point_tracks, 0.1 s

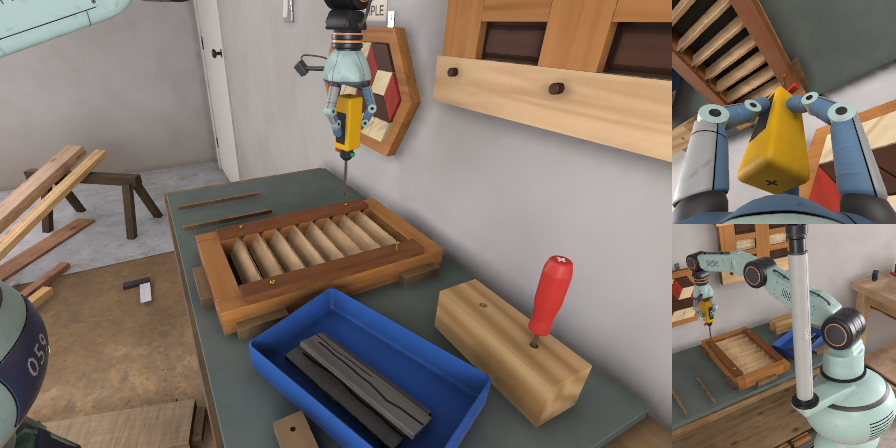R 20 -201 796, -1 89 45, 56 -37 74, 32, tips 0 -27 145, 19 1 141, -13 23 142. Base. Camera 1207, 0 -88 -47
0: (345.7, 65.1, 0.742)
1: (337.4, 129.3, 0.777)
2: (351.0, 124.8, 0.815)
3: (0.000, -0.027, 0.145)
4: (0.019, 0.001, 0.141)
5: (-0.013, 0.023, 0.142)
base: (0.000, 0.000, 0.000)

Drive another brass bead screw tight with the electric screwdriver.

0: (343.0, 68.1, 0.746)
1: (338.6, 131.4, 0.786)
2: (348.2, 128.0, 0.813)
3: (0.000, -0.002, 0.133)
4: (-0.005, -0.004, 0.128)
5: (0.006, -0.003, 0.127)
